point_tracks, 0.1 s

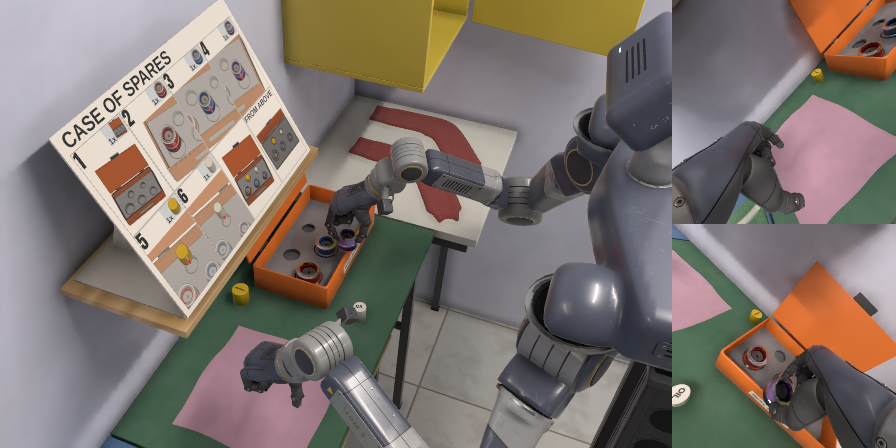R 23 25 1478, -1 74 67, -98 -15 15, 21, tips 15 22 124, 15 71 125, 6 45 62, -10 43 56, -22 42 51. L -102 278 1199, 0 74 68, 80 41 -44, 49, tips 15 -3 125, 15 -90 125, 6 -43 74, -10 -40 66, -21 -39 60. Base. Camera 1132, 1 -74 -68
0: (347.1, 190.9, 1.397)
1: (355.5, 236.1, 1.475)
2: (336.5, 233.3, 1.481)
3: (0.015, 0.022, 0.124)
4: (0.015, 0.071, 0.125)
5: (0.006, 0.045, 0.062)
6: (-0.010, 0.043, 0.056)
7: (-0.022, 0.042, 0.051)
10: (271.1, 342.3, 1.117)
11: (290.8, 396.4, 1.183)
12: (260.0, 375.7, 1.214)
13: (0.015, -0.003, 0.125)
14: (0.015, -0.090, 0.125)
15: (0.006, -0.043, 0.074)
16: (-0.010, -0.040, 0.066)
17: (-0.021, -0.039, 0.060)
base: (0.000, 0.000, 0.000)

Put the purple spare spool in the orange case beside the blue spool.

0: (345.2, 175.2, 1.438)
1: (350.0, 219.5, 1.517)
2: (338.4, 217.7, 1.521)
3: (0.017, 0.043, 0.119)
4: (0.018, 0.050, 0.119)
10: (271.0, 342.2, 1.117)
11: (290.7, 396.3, 1.183)
12: (259.9, 375.7, 1.214)
16: (-0.010, -0.041, 0.065)
